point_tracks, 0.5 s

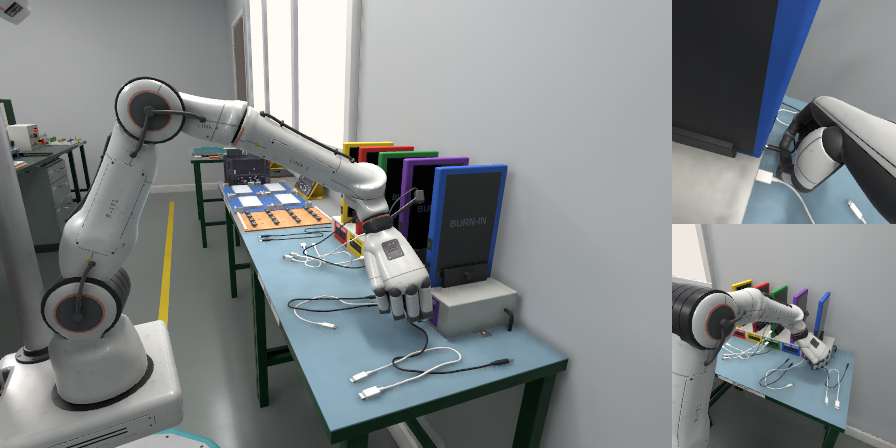R 166 191 794, 22 86 46, 23 41 -88, 0, tips 20 55 155, 28 74 158, 9 62 100, -14 58 88, -30 57 80. Base. Camera 452, 2 -95 -30
0: (406.3, 268.0, 0.739)
1: (411.8, 311.0, 0.803)
2: (415.8, 317.0, 0.786)
3: (0.020, 0.055, 0.155)
4: (0.028, 0.074, 0.158)
5: (0.009, 0.062, 0.100)
6: (-0.014, 0.058, 0.088)
7: (-0.030, 0.057, 0.080)
base: (0.000, 0.000, 0.000)

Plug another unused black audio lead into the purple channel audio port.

0: (409.9, 267.1, 0.743)
1: (415.1, 310.0, 0.807)
2: (419.1, 315.9, 0.789)
3: (0.026, 0.068, 0.149)
4: (0.029, 0.061, 0.150)
5: (0.009, 0.062, 0.098)
6: (-0.014, 0.058, 0.087)
7: (-0.029, 0.057, 0.079)
